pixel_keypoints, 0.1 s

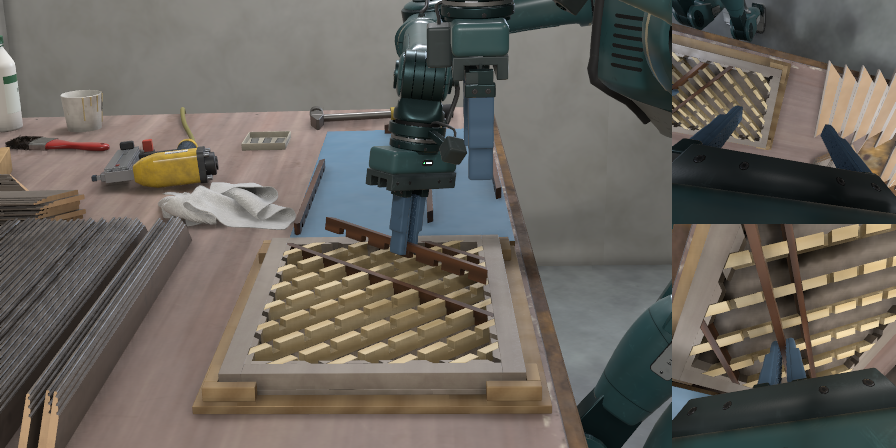R 85 26 1398, -10 97 20, -75 6 -65, 8. L 129 -69 1020, 4 95 31, -8 31 -95, 110. Base. Camera 516, -4 -95 -30

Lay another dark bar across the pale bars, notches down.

R577392501572532499561533503 B500500500
